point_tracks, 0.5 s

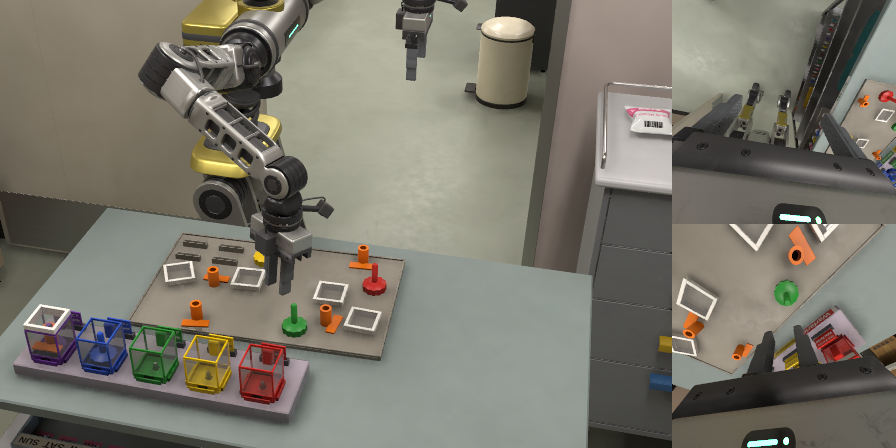R -103 104 1637, -8 86 50, 68 41 -60, 28. L 171 -343 1972, 0 83 56, -24 54 -80, 110. Base. Camera 1123, 0 -83 -56
0: (280.5, 223.0, 1.577)
1: (268.3, 275.6, 1.651)
2: (285.8, 287.7, 1.623)
10: (417.7, 7.9, 1.905)
11: (409.8, 74.6, 1.920)
12: (420.2, 49.9, 2.024)
base: (0.000, 0.000, 0.000)

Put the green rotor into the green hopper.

0: (295.3, 234.0, 1.600)
1: (283.3, 285.4, 1.674)
2: (300.6, 297.5, 1.645)
10: (417.7, 7.9, 1.905)
11: (409.8, 74.5, 1.920)
12: (420.2, 49.9, 2.024)
